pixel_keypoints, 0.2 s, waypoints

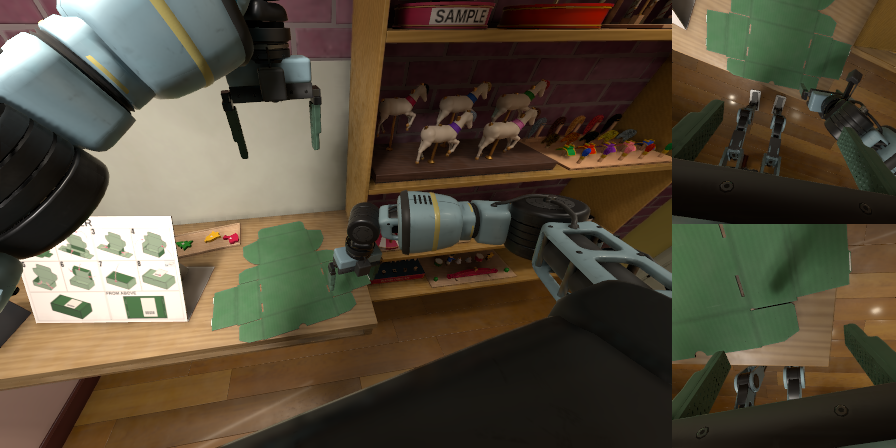R 45 156 622, -8 76 65, 94 -16 30, 110. L -94 -134 381, -1 75 67, 95 -20 23, 110. Base. Camera 629, 0 -75 -67

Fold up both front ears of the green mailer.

R521539505500588514530577495 L427272525467390508415401533 B500500500
